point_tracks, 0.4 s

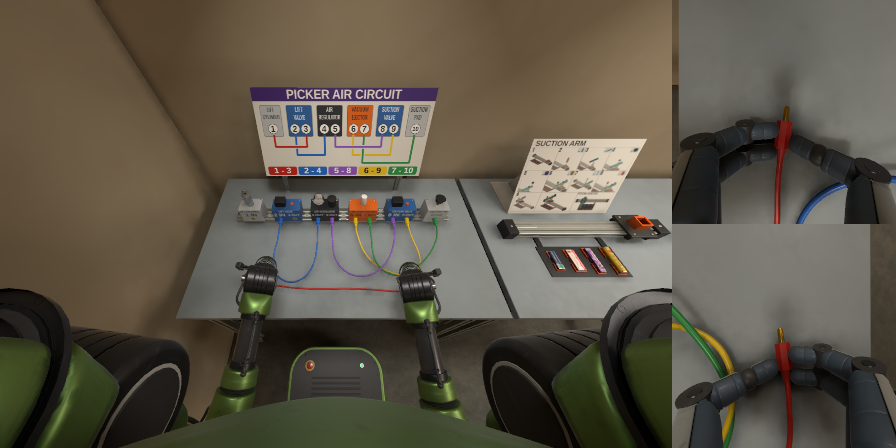R 280 225 779, 40 53 75, 13 78 -61, 10, tips 0 -14 129, 12 13 131, -12 13 129. L -271 208 791, -40 52 76, 15 -78 61, 10, tips 0 13 129, 12 -13 131, -12 -14 129. Base. Head 0 56. Camera 773, 0 -56 -83
0: (410.8, 275.7, 0.689)
1: (414.1, 283.7, 0.788)
2: (417.1, 291.9, 0.770)
3: (0.000, -0.014, 0.129)
4: (0.012, 0.013, 0.131)
5: (-0.012, 0.013, 0.129)
10: (263.4, 269.6, 0.700)
11: (259.6, 278.1, 0.800)
12: (256.6, 286.0, 0.782)
13: (0.000, 0.013, 0.129)
14: (0.012, -0.013, 0.131)
15: (-0.012, -0.014, 0.129)
base: (0.000, 0.000, 0.000)
head: (0.000, 0.971)

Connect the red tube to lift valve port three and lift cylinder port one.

0: (410.6, 275.7, 0.690)
1: (414.5, 285.1, 0.787)
2: (416.5, 290.6, 0.774)
3: (0.000, -0.003, 0.122)
4: (0.012, 0.005, 0.126)
5: (-0.012, 0.006, 0.127)
10: (263.6, 269.8, 0.702)
11: (259.3, 279.6, 0.799)
12: (257.2, 284.9, 0.787)
13: (0.000, -0.001, 0.120)
14: (0.012, -0.001, 0.125)
15: (-0.012, -0.005, 0.126)
